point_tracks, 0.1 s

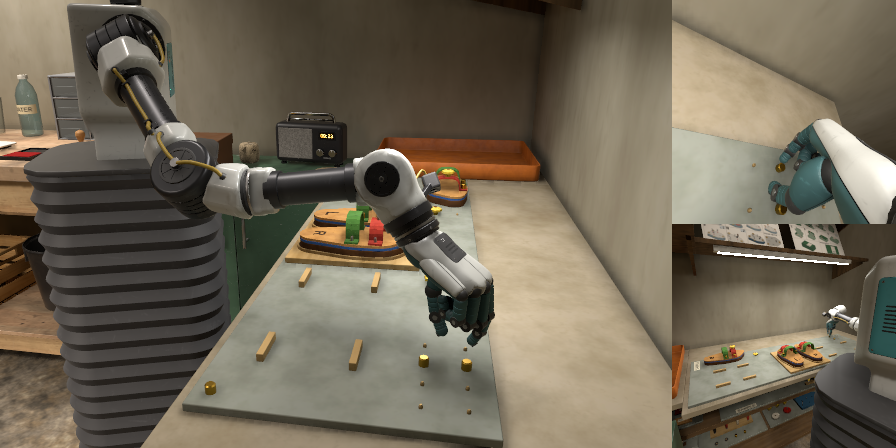R 160 141 733, 1 94 34, 83 18 -52, 15, tips 15 26 124, 15 68 125, 7 43 74, -10 40 66, -22 39 59. Base. Camera 429, -1 -94 -33
0: (462.9, 245.6, 0.692)
1: (444.2, 326.7, 0.742)
2: (469.3, 334.1, 0.724)
3: (0.015, 0.026, 0.124)
4: (0.015, 0.068, 0.125)
5: (0.007, 0.043, 0.074)
6: (-0.010, 0.040, 0.066)
7: (-0.022, 0.039, 0.059)
base: (0.000, 0.000, 0.000)

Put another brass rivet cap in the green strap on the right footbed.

0: (472.6, 258.2, 0.670)
1: (452.9, 341.2, 0.719)
2: (478.4, 349.5, 0.700)
4: (0.015, 0.067, 0.125)
5: (0.006, 0.044, 0.074)
